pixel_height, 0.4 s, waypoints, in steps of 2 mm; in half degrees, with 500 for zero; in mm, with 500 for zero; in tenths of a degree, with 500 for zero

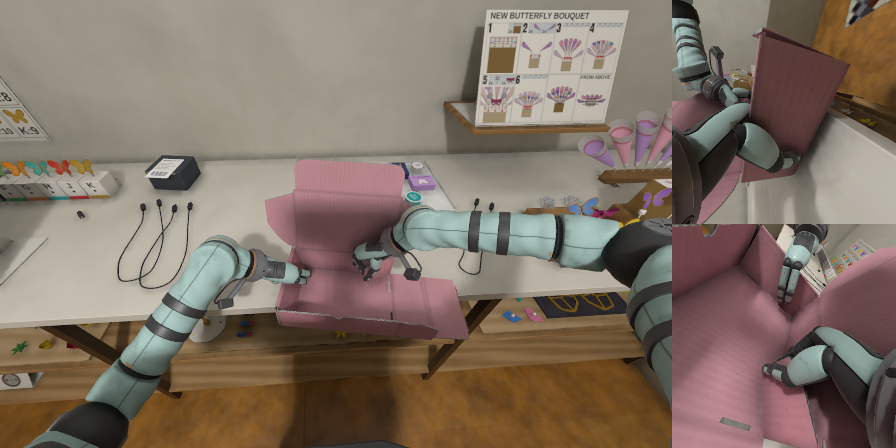R 74 520 362, 1 100 1, -95 0 31, 0, tips 26 31 104, 17 34 102, 4 35 100. L -94 523 345, 13 88 46, -99 9 10, 19, tips 12 -23 104, 18 -55 105, 4 -54 104. Base. Camera 1369, 1 70 71, 100 -1 0

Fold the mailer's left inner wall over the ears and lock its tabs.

R363274420498500500500t493533483i498486492m500500500 L292276425500501497481t503465484i499522492m500508498 B500499500
